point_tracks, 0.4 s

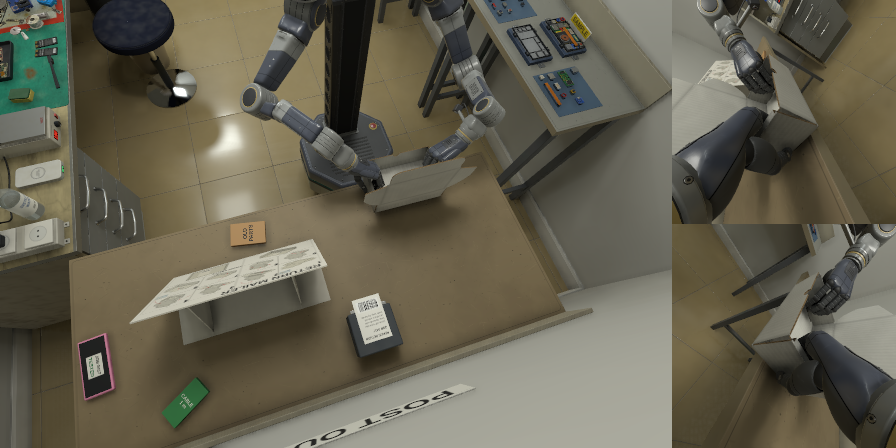R 99 -113 1074, 8 69 71, 96 -26 14, 4, tips 15 44 123, 21 63 124, 4 63 124, -12 62 120, -27 64 109. L 322 -172 1097, -4 69 73, 95 -19 24, 4, tips 15 -43 122, 21 -61 123, 4 -62 123, -13 -64 121, -28 -66 109. Base. Camera 983, 3 -35 -94
0: (364.9, 157.0, 0.988)
1: (362.1, 189.0, 1.072)
2: (369.1, 187.2, 1.076)
3: (0.015, 0.044, 0.123)
4: (0.021, 0.063, 0.124)
5: (0.004, 0.063, 0.124)
6: (-0.012, 0.062, 0.120)
7: (-0.027, 0.064, 0.109)
10: (442.7, 139.3, 1.009)
11: (435.7, 170.4, 1.099)
12: (429.3, 171.5, 1.094)
13: (0.015, -0.043, 0.122)
14: (0.021, -0.061, 0.123)
15: (0.004, -0.062, 0.123)
16: (-0.013, -0.064, 0.121)
17: (-0.028, -0.066, 0.109)
base: (0.000, 0.000, 0.000)

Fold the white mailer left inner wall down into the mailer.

0: (365.2, 158.2, 0.995)
1: (362.7, 189.6, 1.079)
2: (368.5, 188.1, 1.082)
3: (0.018, 0.070, 0.109)
4: (0.021, 0.051, 0.120)
5: (0.005, 0.056, 0.122)
6: (-0.012, 0.058, 0.118)
10: (437.3, 141.1, 1.017)
11: (433.7, 171.7, 1.105)
12: (428.1, 172.9, 1.102)
13: (0.019, -0.069, 0.109)
14: (0.020, -0.050, 0.119)
15: (0.004, -0.055, 0.120)
16: (-0.012, -0.059, 0.119)
17: (-0.027, -0.063, 0.109)
